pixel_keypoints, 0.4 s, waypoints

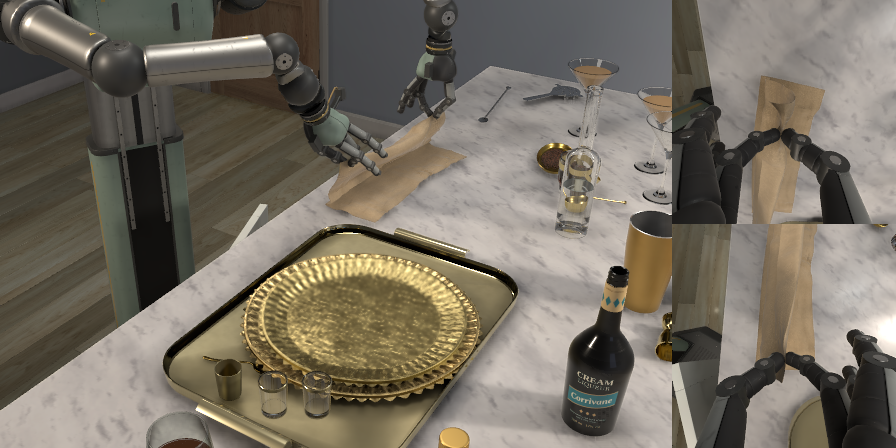R 22 -133 1710, 40 56 73, 86 6 -51, 0, tips 0 -8 145, 23 77 145, 0 8 147, -23 77 145. L 234 -267 1937, 0 87 50, 84 27 -47, 0, tips 0 6 145, 23 -77 145, 0 -12 146, -23 -78 145. Camera 861, 0 -86 -50

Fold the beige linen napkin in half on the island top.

R485309485502368486511368486t500511495i500499500m500482491r500500501 L593223492594299491587296491t500480488i500500500m500532482r500500500
